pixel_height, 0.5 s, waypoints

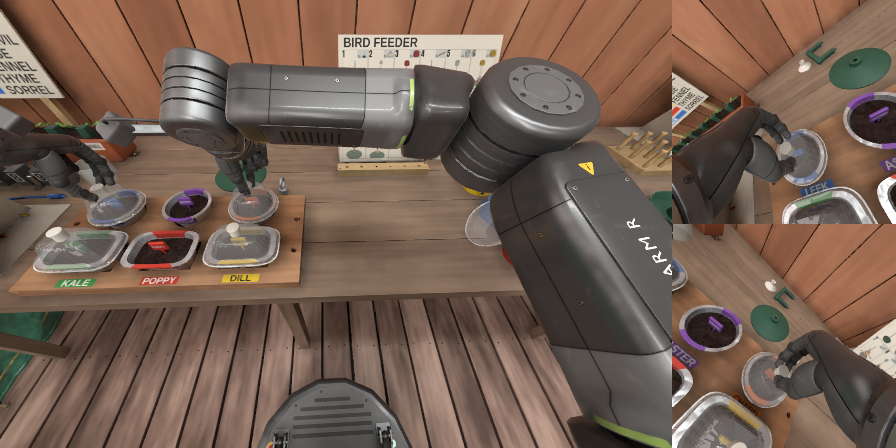R -173 295 335, -1 100 0, -23 0 97, 9, tips 15 36 124, 24 60 125, 5 60 125, -10 43 56, -22 42 51. L -456 294 327, 3 100 2, 12 2 -99, 29, tips 14 -26 124, 23 -69 125, 6 -69 125, -10 -41 61, -22 -40 55. Base. Camera 395, 1 77 63, 100 -1 0

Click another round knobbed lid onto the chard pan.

R244183107500500500491t502520492i498489496m500490496r500499500l500500500 L095186103500500500501t501501501i500499500m501499500r500500503l500500503 B500500500
